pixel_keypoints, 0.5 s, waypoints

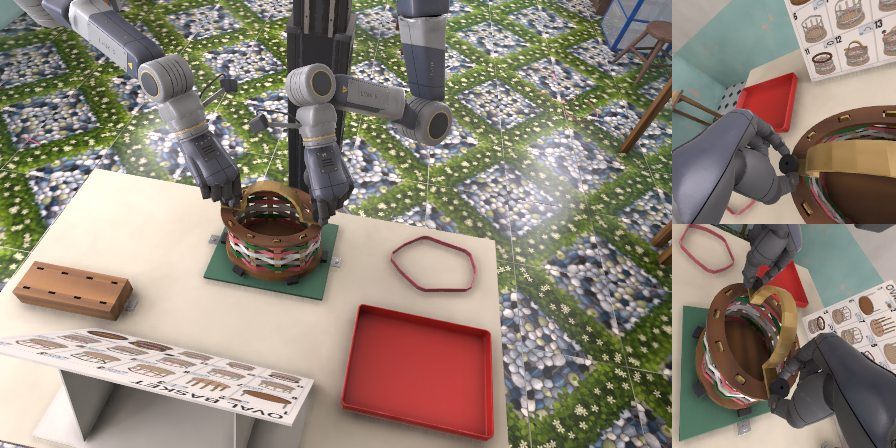R -212 -53 878, -7 63 78, 67 61 -43, 9, tips 16 30 124, 16 64 125, 7 44 64, -10 41 58, -21 40 52. L -32 -19 867, -8 63 77, -37 -74 57, 11, tips 14 -29 124, 16 -64 125, 6 -45 63, -11 -42 56, -22 -42 51. Base. Camera 813, 7 -63 -77

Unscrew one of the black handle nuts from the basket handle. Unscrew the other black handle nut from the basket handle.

R382390499393450505388469494t500497500i500504500m500500502r500500500l501499502 L485416499487474502477493497t500502500i500498500m500501502r500501501l501501501 B500500500
